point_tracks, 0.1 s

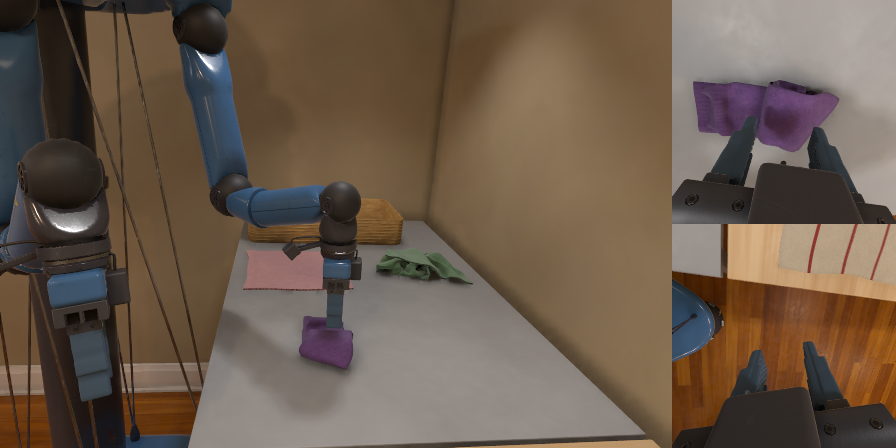R -264 169 509, 10 99 11, 42 6 -90, 40. L -3 173 900, -5 95 30, -2 30 -95, 56. Base. Camera 1306, 6 -96 -28
0: (77.8, 269.9, 0.496)
1: (96.5, 367.3, 0.536)
2: (94.1, 386.9, 0.482)
10: (336.5, 254.6, 0.863)
11: (333.0, 321.9, 0.864)
12: (333.9, 302.9, 0.936)
base: (0.000, 0.000, 0.000)

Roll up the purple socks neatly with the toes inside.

0: (77.6, 270.3, 0.496)
1: (96.5, 367.7, 0.536)
2: (94.1, 387.4, 0.482)
10: (337.0, 262.7, 0.830)
11: (331.9, 329.2, 0.850)
12: (335.9, 304.5, 0.917)
